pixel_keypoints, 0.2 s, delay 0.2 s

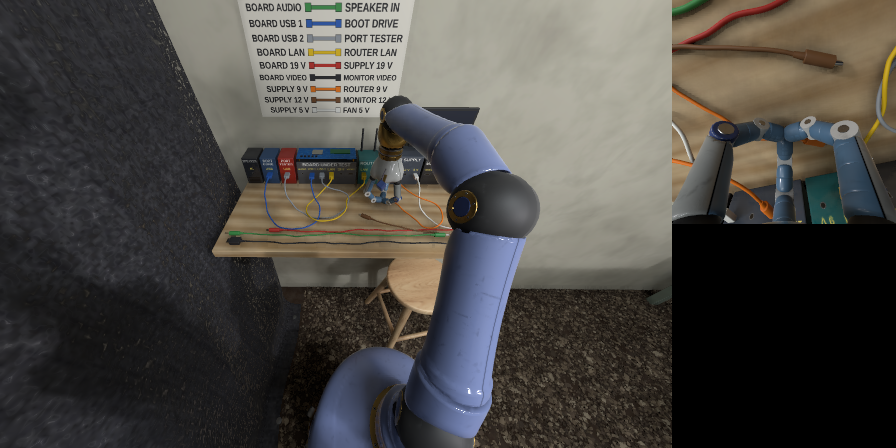R 140 -69 683, 1 72 70, -65 -53 55, 0, tips 0 -7 132, 8 4 131, -7 5 132. Base. Head 0 44. Camera 439, 0 -72 -69

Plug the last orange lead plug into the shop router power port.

R557415518554470512546464519t500491499i505503499m494502498
